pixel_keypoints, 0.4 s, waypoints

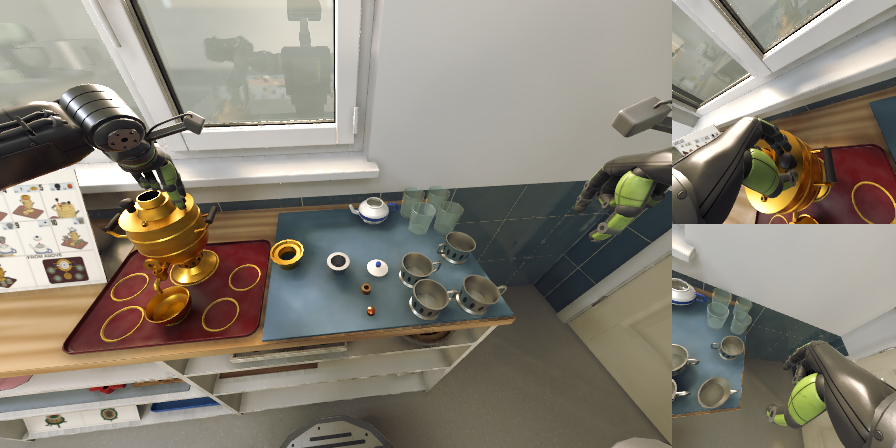R 407 -8 368, 1 75 67, 39 -61 68, 38, tips 15 10 124, 15 84 125, 6 43 74, -10 40 66, -22 39 60. L -350 -58 510, 0 75 67, 53 56 -63, 28, tips 15 -25 124, 24 -68 125, 7 -68 125, -10 -40 64, -22 -39 58. Base. Head -6 42. Camera 543, 0 -74 -67

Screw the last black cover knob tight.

R823381495759509492745474502t500500500i500500500m500500500r500500500l500500500 L313381501344467504342453496t500496500i500505500m500504500r500500501l500500502 B500500500
